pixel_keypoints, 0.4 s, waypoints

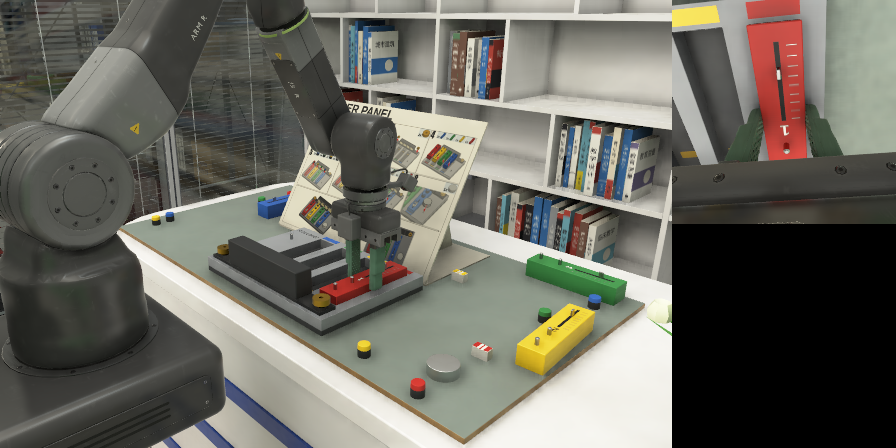R 46 85 965, 1 94 34, 66 25 -71, 40. Base. Camera 465, -1 -94 -34

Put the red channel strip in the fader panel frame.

R528472501512567506544589495 B501499500
